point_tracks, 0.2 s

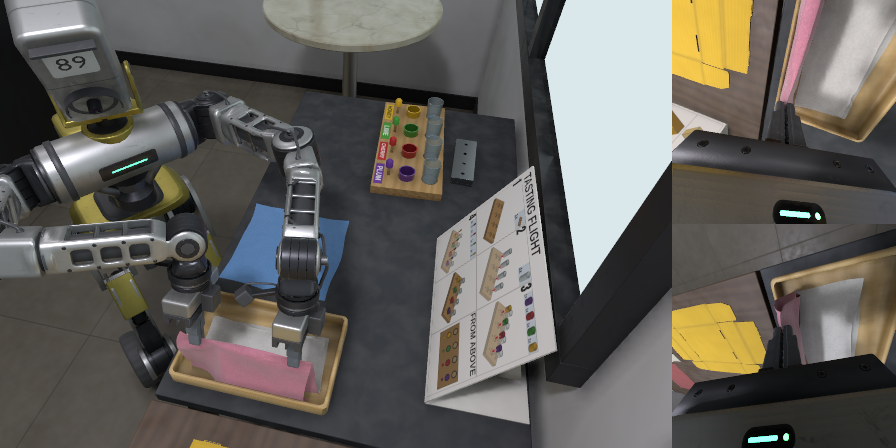R -249 199 846, -8 86 51, 21 -48 85, 2. L -71 231 819, -8 86 51, 22 -48 85, 2. Base. Camera 1665, 1 -68 -73
0: (190.1, 281.3, 0.785)
1: (192.6, 339.1, 0.837)
2: (198.3, 330.7, 0.856)
10: (295.9, 303.3, 0.758)
11: (295.4, 352.4, 0.828)
12: (291.7, 361.6, 0.810)
base: (0.000, 0.000, 0.000)

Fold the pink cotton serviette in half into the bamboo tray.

0: (195.2, 279.3, 0.805)
1: (196.2, 337.1, 0.853)
2: (201.3, 329.9, 0.871)
10: (299.1, 300.1, 0.779)
11: (297.3, 351.1, 0.844)
12: (294.1, 358.9, 0.826)
